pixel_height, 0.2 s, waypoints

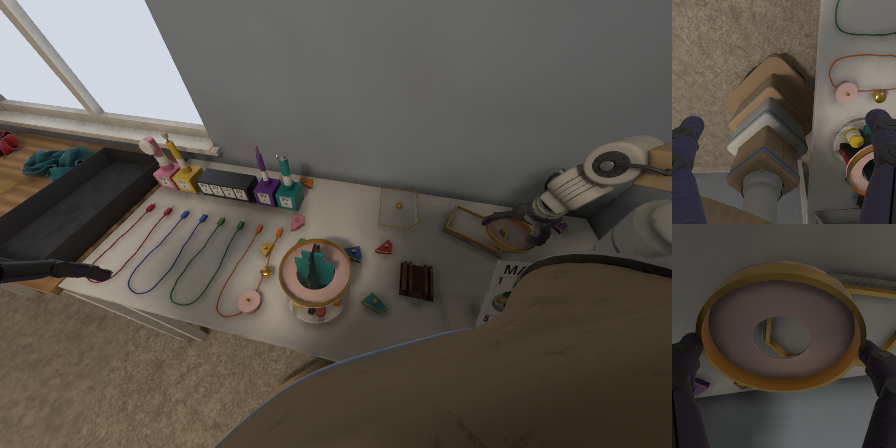R 496 524 385, 15 95 26, -86 0 51, 122, tips 0 -73 147, 0 66 147. L -344 291 69, 0 100 0, 20 0 98, 126, tips 0 75 146, 0 -74 147. Base. Head -29 52. Camera 612, 0 79 62, 100 0 0

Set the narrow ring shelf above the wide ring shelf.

R510230088500500500485t500519505i500473503 L047328321t500500500i500500500 B502524554
